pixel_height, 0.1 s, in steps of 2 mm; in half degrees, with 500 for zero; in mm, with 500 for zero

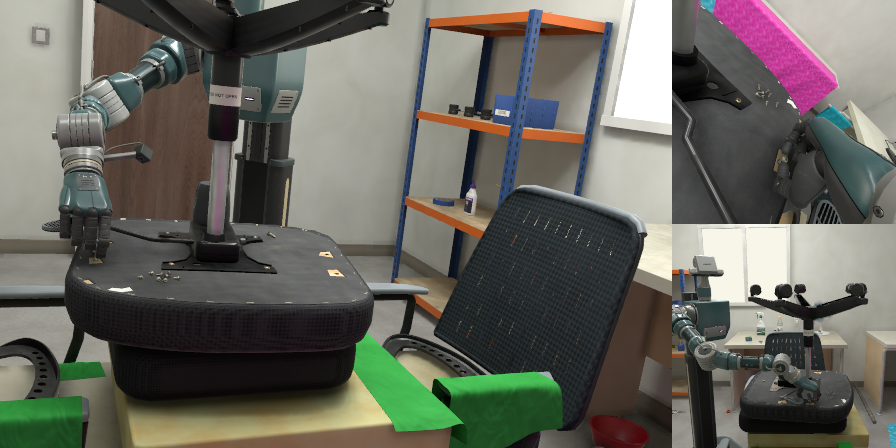R -354 323 1061, 3 100 -8, 44 -9 -90, 5, tips 16 33 106, 20 61 108, 6 44 73, -10 41 66, -21 40 60. Camera 1144, 2 21 98, 99 -11 0

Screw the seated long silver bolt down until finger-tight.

R093258410500500500497t491502500i508496500m500500500r500500500l500500500
